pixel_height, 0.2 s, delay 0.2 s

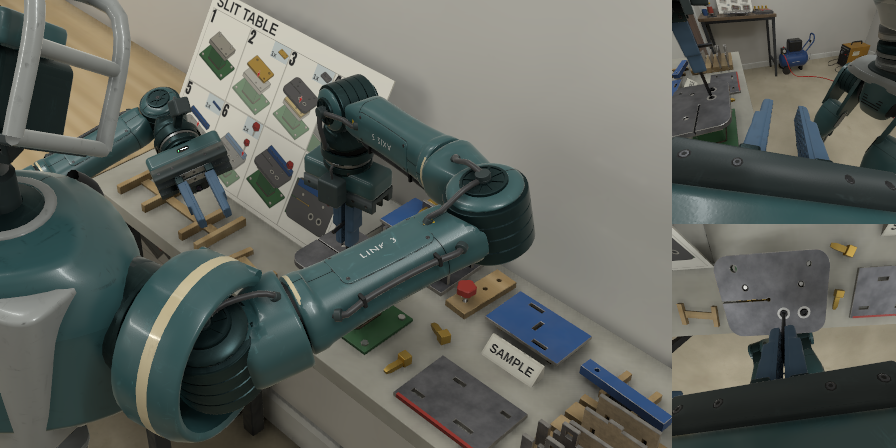R 17 902 1112, 0 100 0, 80 0 -60, 4. L -171 905 1164, 42 23 -88, -90 23 -37, 26. Base. Camera 1070, 0 62 78, 100 0 0

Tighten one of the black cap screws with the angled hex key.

R347234168500438500496 L211211166500500500500 B500500500
